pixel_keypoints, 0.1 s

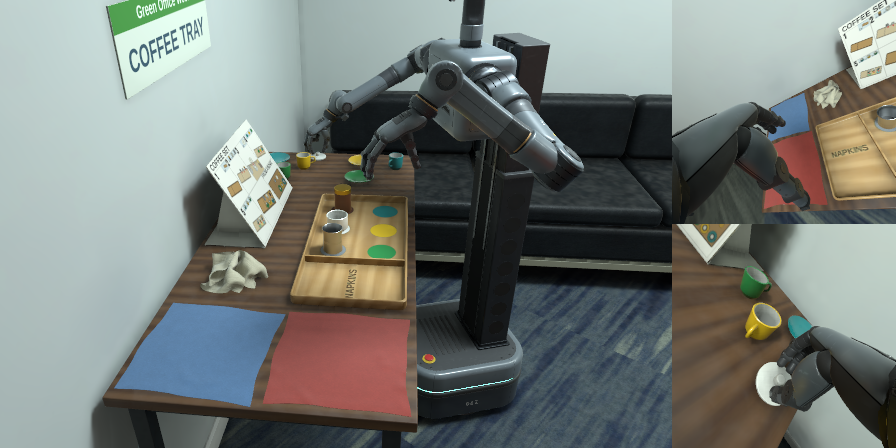R -74 -307 2248, 2 87 49, -97 13 -19, 30, tips 17 23 123, 26 70 124, 6 70 124, -13 40 67. L 125 -130 1226, 2 87 49, 98 -11 17, 96, tips 17 13 122, 29 -106 123, 6 -107 125, -18 -107 121. Base. Camera 868, -2 -87 -49

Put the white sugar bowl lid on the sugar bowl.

R480348501486388500476390501t500500500i500499501m500499500r500500500 L556336500 B500500500
